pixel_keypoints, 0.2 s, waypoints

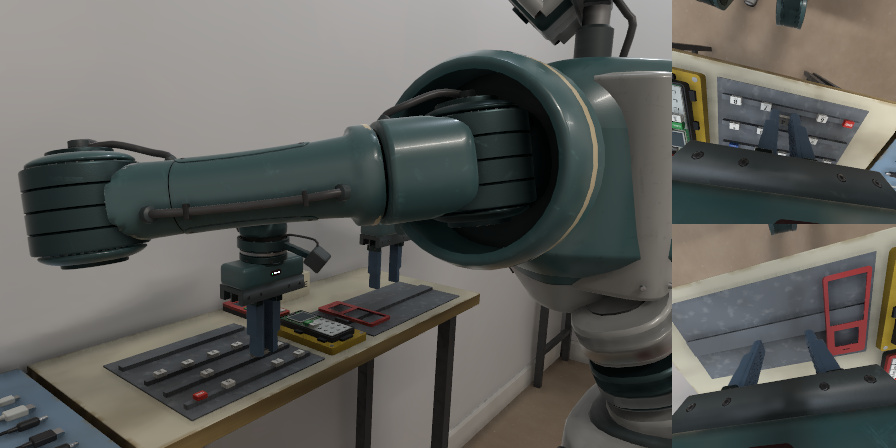R 95 107 1043, -3 98 17, -64 11 -76, 55. L -100 166 735, -2 98 18, -65 12 -75, 14. Base. Camera 341, 2 -98 -17

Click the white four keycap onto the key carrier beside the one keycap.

R550490501558575500536586500 L448537554440662555454654549 B499500500
